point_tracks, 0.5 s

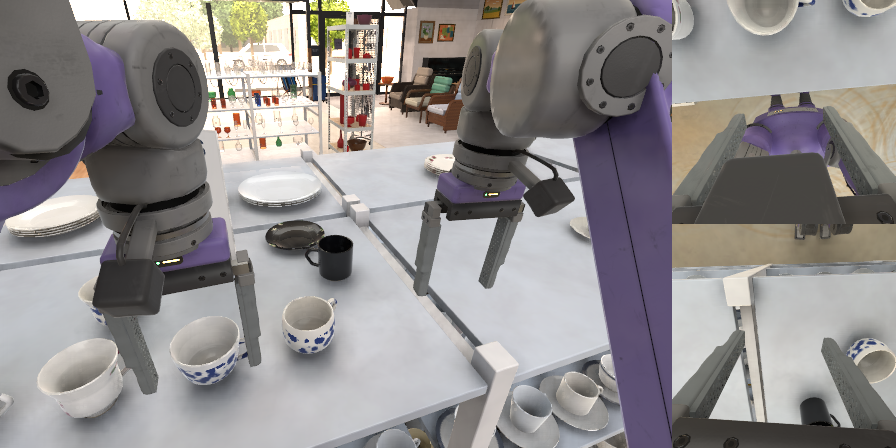R 148 71 423, -4 87 49, -98 7 -20, 80. L -123 129 313, 0 88 48, 95 -15 28, 80. Camera 1623, 0 -88 -48
0: (477.5, 191.8, 0.365)
1: (489.5, 276.0, 0.433)
2: (416.6, 283.9, 0.414)
10: (172.1, 253.9, 0.256)
11: (256.8, 348.8, 0.327)
12: (141.9, 377.9, 0.299)

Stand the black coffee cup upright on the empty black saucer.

0: (439.9, 185.7, 0.444)
1: (422.9, 272.2, 0.492)
2: (373.5, 228.5, 0.531)
10: (172.7, 253.5, 0.256)
11: (257.0, 348.3, 0.328)
12: (142.4, 377.4, 0.299)
